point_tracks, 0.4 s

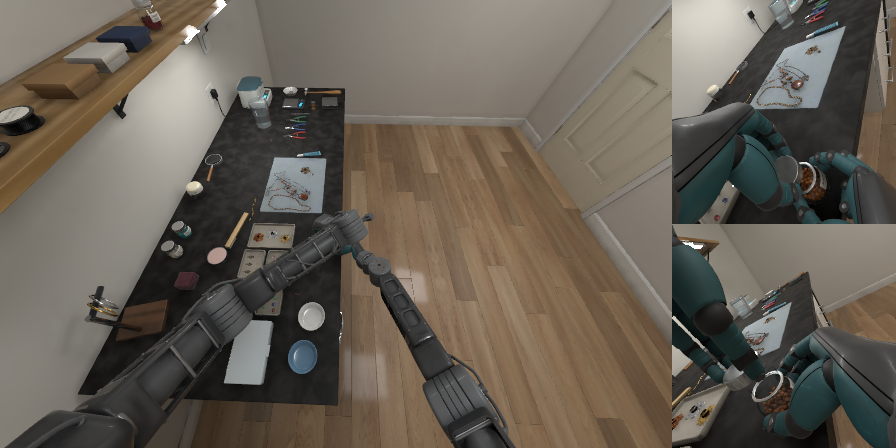R -17 71 845, -89 6 46, 22 -82 53, 42, tips 15 15 124, 24 72 125, 6 71 125, -10 43 56. L -24 41 788, -1 54 84, 68 62 -39, 33, tips 16 -22 124, 21 -69 125, 4 -71 125, -12 -64 122. Base. Head 13 57. Camera 771, 0 -55 -84
0: (360.4, 241.1, 0.790)
1: (328.7, 249.1, 0.829)
2: (332.4, 234.9, 0.861)
3: (0.015, 0.015, 0.124)
4: (0.024, 0.072, 0.125)
5: (0.006, 0.071, 0.125)
6: (-0.010, 0.043, 0.056)
10: (327.5, 215.0, 0.688)
11: (333.4, 239.5, 0.778)
12: (323.3, 229.8, 0.799)
13: (0.016, -0.022, 0.124)
14: (0.021, -0.069, 0.125)
15: (0.004, -0.071, 0.125)
16: (-0.012, -0.064, 0.122)
base: (0.000, 0.000, 0.000)
head: (0.232, 0.989)

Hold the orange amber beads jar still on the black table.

0: (360.4, 241.8, 0.791)
1: (329.3, 248.0, 0.835)
2: (332.1, 237.4, 0.860)
3: (0.018, 0.057, 0.110)
4: (0.021, 0.049, 0.118)
5: (0.005, 0.049, 0.117)
10: (328.9, 215.0, 0.696)
11: (333.2, 237.8, 0.790)
12: (326.0, 231.0, 0.805)
13: (0.017, -0.047, 0.117)
14: (0.020, -0.054, 0.121)
15: (0.004, -0.060, 0.122)
